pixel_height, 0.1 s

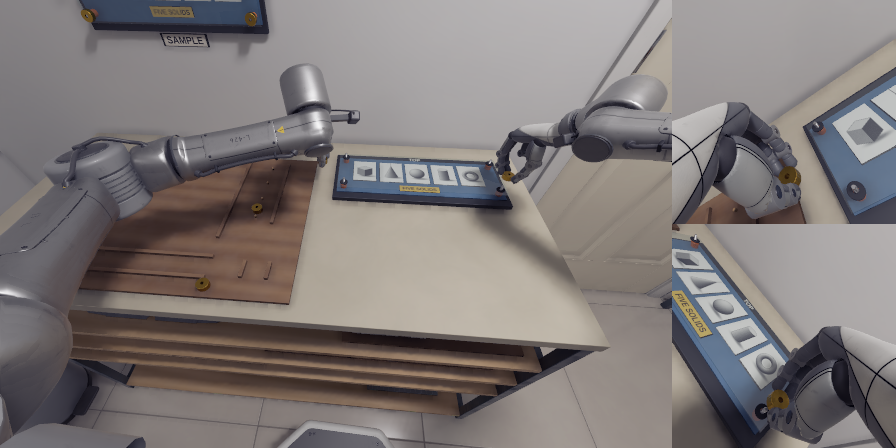R 404 425 536, 0 100 0, -32 0 95, 18, tips 16 34 134, 25 68 135, 7 68 135, -12 46 60. L -34 427 601, 0 100 0, -2 0 -100, 17, tips 16 -34 134, 26 -67 135, 7 -67 135, -11 -45 62. Base. Camera 509, 0 75 66, 100 0 0

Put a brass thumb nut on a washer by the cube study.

R510172084500481500485t498509498i500496499m500495498r500500500 L337163080500489501485t500489497i499504498m500505498r500499499 B500500500
